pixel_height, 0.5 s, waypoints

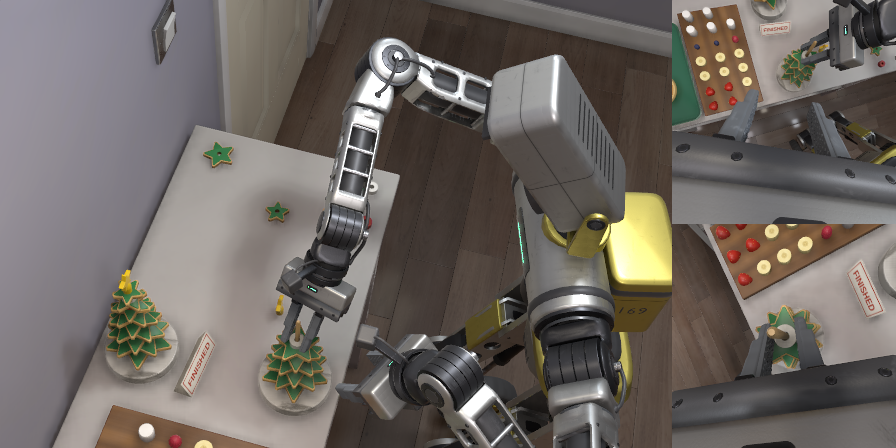R 21 1393 692, -29 82 -49, -87 0 50, 24. L 107 1206 548, -43 82 38, 66 0 75, 55. Base. Camera 1564, 5 84 55, 100 -6 0

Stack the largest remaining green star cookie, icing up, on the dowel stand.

R296337173499501500544 L360374358 B500500500
